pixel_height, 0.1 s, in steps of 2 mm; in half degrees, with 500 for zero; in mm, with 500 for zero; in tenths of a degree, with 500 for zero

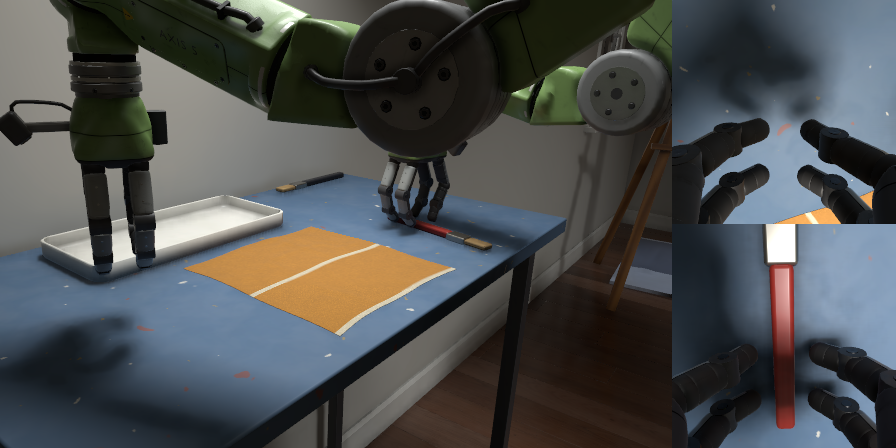R 135 266 908, 1 100 -1, -75 0 -66, 35, tips 18 -25 147, 18 26 146, -18 25 146, -18 -25 146. L -203 201 529, 0 100 0, -41 1 91, 21, tips 18 19 147, 18 -18 147, -18 -18 147, -18 18 147. Base. Camera 1148, 1 30 95, 100 -3 0

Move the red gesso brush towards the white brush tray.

R412218436501500501501t500500500i500499501m500500500r500500500 L121250474500500500501t500500500i500500500m500500500r500500500 B500500500
